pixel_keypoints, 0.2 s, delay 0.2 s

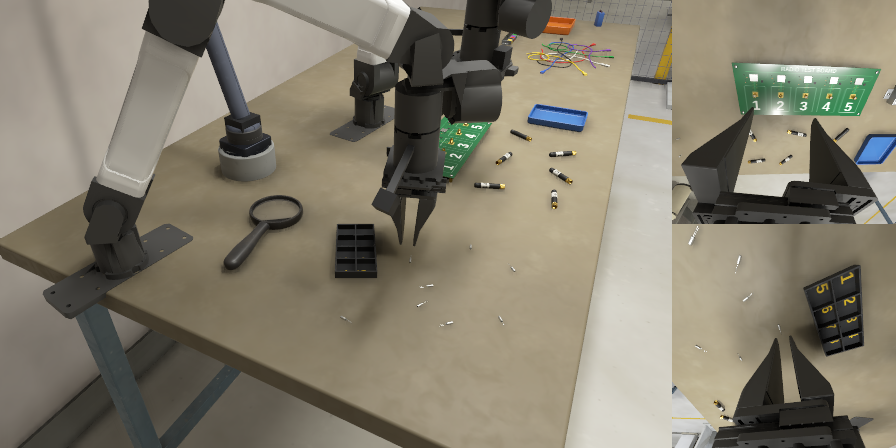R 98 17 670, 5 79 61, -97 -11 22, 15. L 195 -212 874, 2 79 61, 61 -50 62, 75. Camera 436, -2 -82 -57

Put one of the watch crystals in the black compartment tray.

R579419507586533508560529507 L617216500621306500596334500
